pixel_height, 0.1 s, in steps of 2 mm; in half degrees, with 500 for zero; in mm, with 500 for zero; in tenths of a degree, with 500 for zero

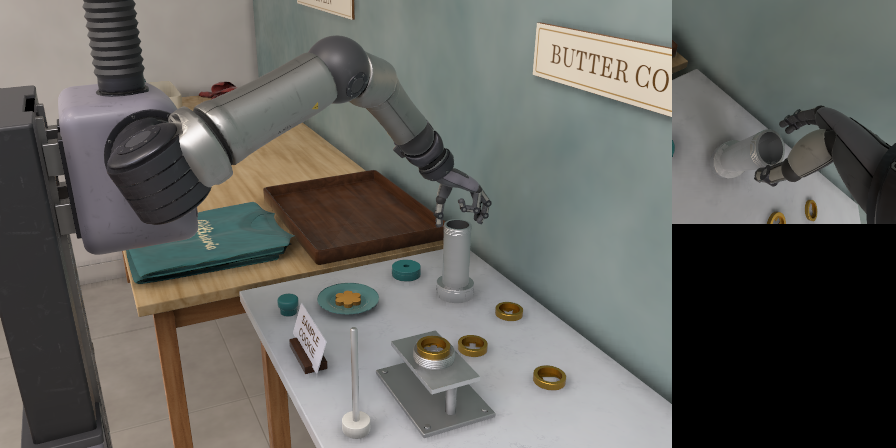R 215 526 1198, 0 100 0, 98 0 22, 65, tips 12 0 104, 20 78 106, 6 78 105, -8 34 55. Base. Camera 1488, -1 40 91, 100 3 0

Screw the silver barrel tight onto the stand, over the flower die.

R458227472500500500501t500500500i500500500m500500500r500500499 B500500500
